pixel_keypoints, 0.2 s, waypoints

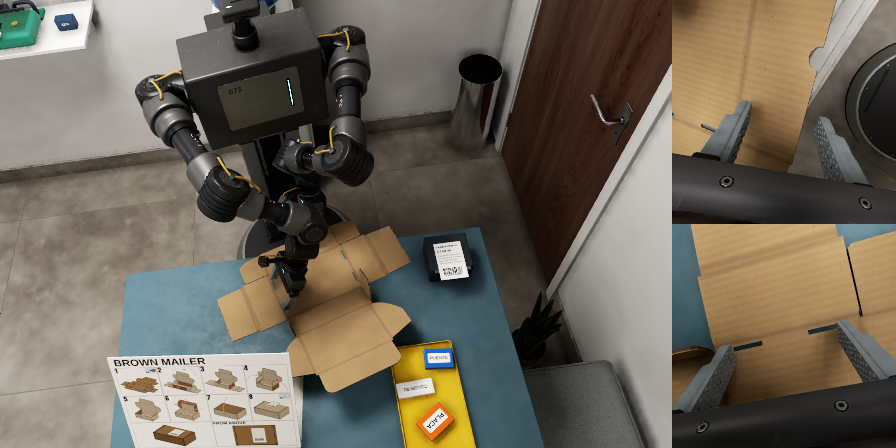R -158 190 1622, -34 64 69, -39 -76 52, 96. L -69 16 1719, 6 84 55, -34 -50 80, 60. Base. Camera 1489, -7 -53 -84

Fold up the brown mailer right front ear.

R454561496456620502442571502 L473468511473509509481528508 B500500501
